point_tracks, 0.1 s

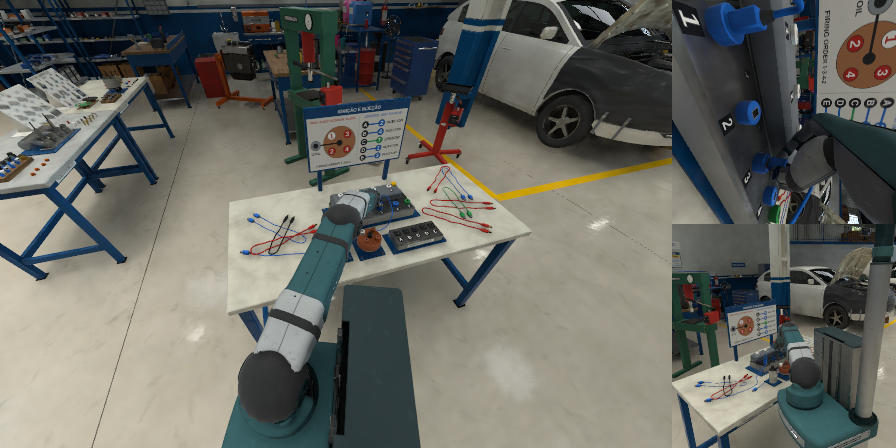R 206 -99 1134, 62 32 72, -33 -72 61, 3, tips 14 35 124, 15 61 125, 6 45 63. Base. Head -85 45. Camera 1628, 0 -71 -70
0: (365.0, 191.6, 1.048)
1: (379.5, 203.7, 1.126)
2: (377.4, 200.4, 1.141)
3: (0.014, 0.035, 0.124)
4: (0.015, 0.061, 0.125)
5: (0.006, 0.045, 0.063)
base: (0.000, 0.000, 0.000)
head: (-1.483, 0.783)

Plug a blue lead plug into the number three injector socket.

0: (364.8, 194.1, 1.057)
1: (379.0, 205.9, 1.137)
2: (377.2, 203.1, 1.149)
3: (0.021, 0.064, 0.111)
4: (0.022, 0.031, 0.110)
head: (-1.485, 0.783)
